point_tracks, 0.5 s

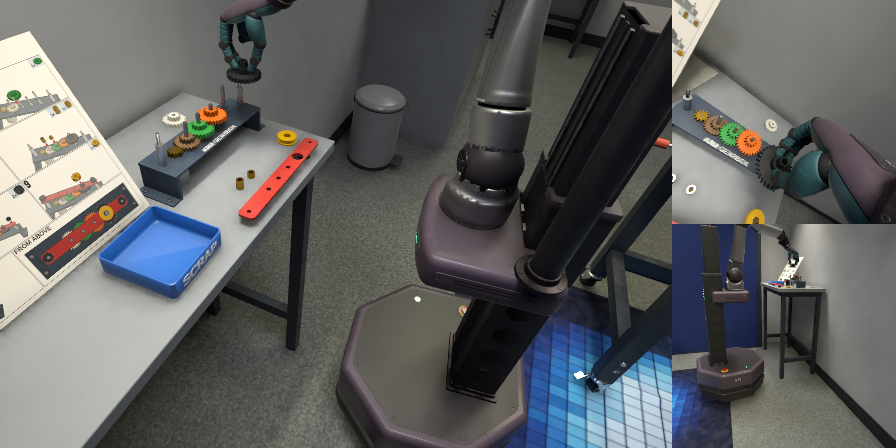R -167 -292 808, -11 72 68, -92 -34 21, 14, tips 16 32 124, 23 62 125, 6 60 125, -10 41 57, -21 40 52. Base. Camera 1357, 10 -73 -68
0: (241.0, -7.9, 0.727)
1: (251.5, 65.4, 0.805)
2: (235.4, 60.6, 0.812)
3: (0.016, 0.032, 0.124)
4: (0.023, 0.062, 0.125)
5: (0.006, 0.060, 0.125)
6: (-0.010, 0.041, 0.057)
7: (-0.021, 0.040, 0.052)
base: (0.000, 0.000, 0.000)

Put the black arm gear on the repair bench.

0: (271.0, 58.2, 0.781)
1: (275.1, 120.1, 0.860)
2: (266.0, 117.1, 0.864)
3: (0.016, 0.045, 0.120)
4: (0.023, 0.055, 0.123)
5: (0.006, 0.053, 0.122)
6: (-0.010, 0.043, 0.056)
7: (-0.021, 0.041, 0.051)
